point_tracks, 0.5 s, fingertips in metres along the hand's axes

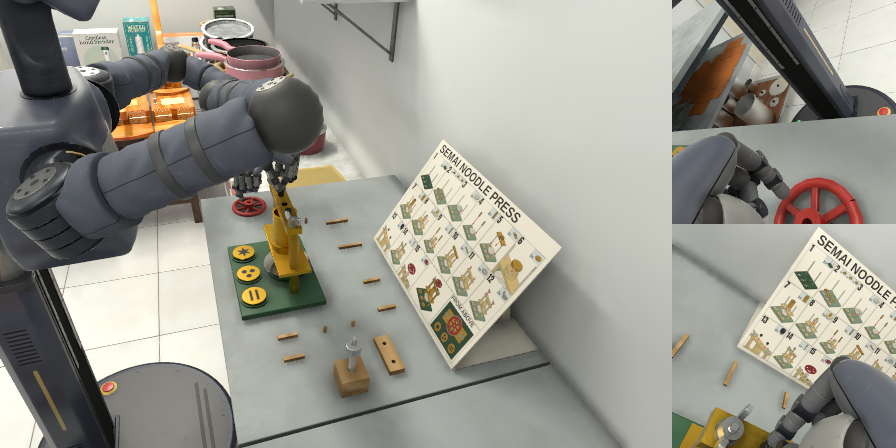R -115 -81 997, -3 81 58, 98 -8 15, 0, tips 12 42 124, 17 49 125, 6 45 63, -10 43 56, -22 42 51. L -237 -86 1282, -4 82 57, 55 -46 70, 23, tips 15 -21 124, 15 -73 125, 6 -43 74, -10 -41 66, -21 -39 60. Base. Camera 726, 4 -82 -57
0: (277.8, 131.7, 0.927)
1: (275.6, 184.7, 0.995)
2: (285.1, 184.1, 0.998)
3 thumb: (0.012, 0.042, 0.124)
4 index: (0.017, 0.049, 0.125)
5 middle: (0.006, 0.045, 0.063)
6 ring: (-0.010, 0.043, 0.056)
7 little: (-0.022, 0.042, 0.051)
10: (244.3, 151.0, 1.214)
11: (252.6, 187.9, 1.297)
12: (242.0, 194.5, 1.268)
13 thumb: (0.015, -0.021, 0.124)
14 index: (0.015, -0.073, 0.125)
15 middle: (0.006, -0.043, 0.074)
16 ring: (-0.010, -0.041, 0.066)
17 little: (-0.021, -0.039, 0.060)
base: (0.000, 0.000, 0.000)

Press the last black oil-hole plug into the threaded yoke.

0: (278.0, 137.4, 0.933)
1: (267.7, 190.4, 0.997)
2: (291.8, 188.9, 1.006)
3 thumb: (0.013, 0.016, 0.123)
4 index: (0.016, 0.081, 0.126)
5 middle: (0.006, 0.044, 0.074)
6 ring: (-0.010, 0.041, 0.062)
7 little: (-0.021, 0.039, 0.059)
10: (244.3, 151.2, 1.214)
11: (252.7, 188.0, 1.297)
12: (242.1, 194.6, 1.268)
15 middle: (0.006, -0.044, 0.074)
16 ring: (-0.010, -0.040, 0.065)
17 little: (-0.021, -0.039, 0.059)
